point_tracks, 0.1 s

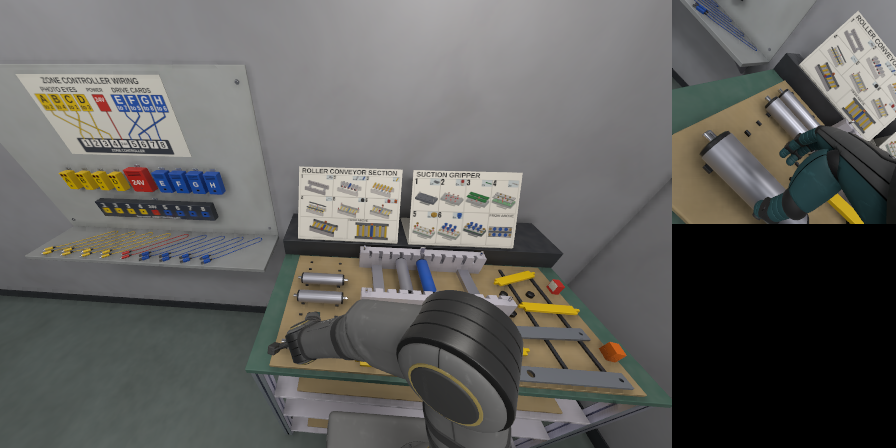R -67 317 638, 0 80 60, 7 -60 80, 55, tips 13 5 105, 18 74 105, 3 73 106. Base. Camera 714, 0 -80 -60
0: (308.7, 310.6, 0.566)
1: (309.4, 348.2, 0.608)
2: (313.5, 321.8, 0.668)
3: (0.013, 0.005, 0.105)
4: (0.018, 0.074, 0.105)
5: (0.003, 0.073, 0.106)
base: (0.000, 0.000, 0.000)

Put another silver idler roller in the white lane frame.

0: (309.3, 315.4, 0.579)
1: (310.0, 352.0, 0.621)
2: (313.9, 325.7, 0.681)
4: (0.017, 0.074, 0.105)
